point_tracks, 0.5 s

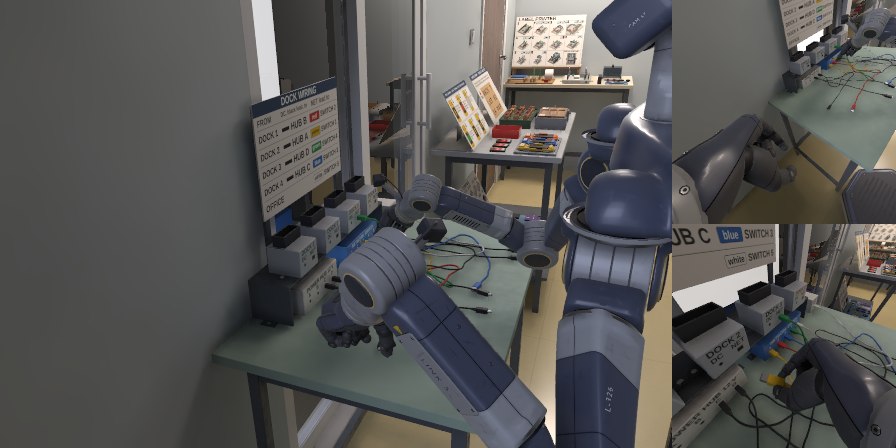R 98 44 1405, -50 77 38, 15 -36 92, 3, tips 15 33 124, 16 57 126, 7 45 62, -10 43 56, -22 42 51. L 54 162 757, 34 75 57, 64 26 -72, 14, tips 15 -26 124, 16 -68 126, 6 -43 74, -10 -41 66, -21 -39 59. Base. Camera 714, -6 -92 -38
0: (398.9, 203.1, 1.359)
1: (372.9, 241.7, 1.395)
2: (373.7, 238.3, 1.415)
3: (0.015, 0.033, 0.124)
4: (0.016, 0.057, 0.126)
5: (0.007, 0.045, 0.062)
6: (-0.010, 0.043, 0.056)
7: (-0.022, 0.042, 0.051)
10: (345.6, 280.8, 0.688)
11: (382.6, 345.9, 0.745)
12: (365.5, 335.6, 0.769)
13: (0.015, -0.026, 0.124)
14: (0.016, -0.068, 0.126)
15: (0.006, -0.043, 0.074)
16: (-0.010, -0.041, 0.066)
17: (-0.021, -0.039, 0.059)
base: (0.000, 0.000, 0.000)

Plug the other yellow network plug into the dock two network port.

0: (378.0, 200.8, 1.371)
1: (353.0, 235.6, 1.426)
2: (356.1, 232.9, 1.442)
3: (0.021, 0.059, 0.114)
4: (0.021, 0.031, 0.113)
6: (-0.010, 0.044, 0.055)
10: (345.5, 280.9, 0.688)
11: (382.5, 346.0, 0.744)
12: (365.4, 335.7, 0.769)
13: (0.015, -0.027, 0.124)
14: (0.015, -0.068, 0.126)
16: (-0.010, -0.041, 0.065)
